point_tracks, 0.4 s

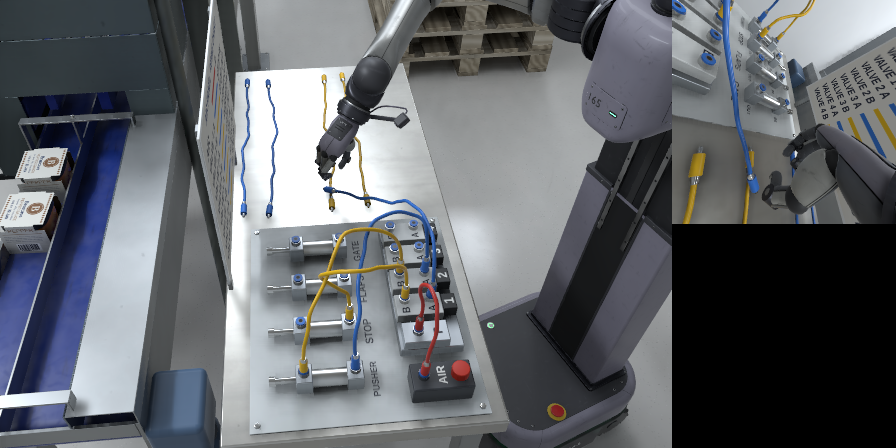R -3 -100 1219, -10 63 77, -63 55 -54, 13, tips 14 21 91, 14 58 91, 5 37 62, -8 34 55. Base. Camera 893, -1 -69 -73
0: (340.0, 126.1, 1.127)
1: (338.8, 167.9, 1.228)
2: (328.0, 176.6, 1.210)
3: (0.014, 0.021, 0.091)
4: (0.014, 0.058, 0.091)
5: (0.005, 0.037, 0.062)
6: (-0.008, 0.034, 0.055)
base: (0.000, 0.000, 0.000)

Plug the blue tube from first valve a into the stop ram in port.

0: (331.8, 134.1, 1.157)
1: (334.3, 175.2, 1.257)
2: (323.0, 183.7, 1.240)
4: (0.014, 0.059, 0.091)
5: (0.005, 0.036, 0.062)
